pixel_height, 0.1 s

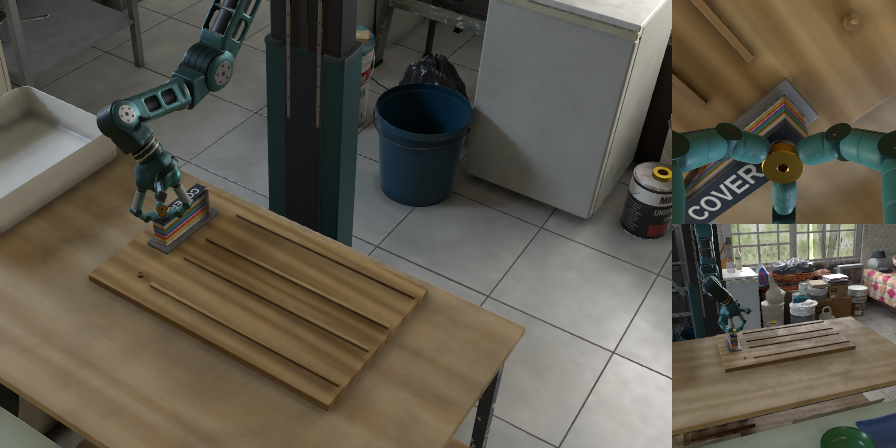R -334 1226 1499, 0 100 1, -97 0 25, 23, tips 0 -20 136, 17 10 135, -18 10 135. Base. Camera 1326, 2 64 77, 100 -3 0

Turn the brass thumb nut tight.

R161214100499560501485t500504499i497498499m504498499 B500500500
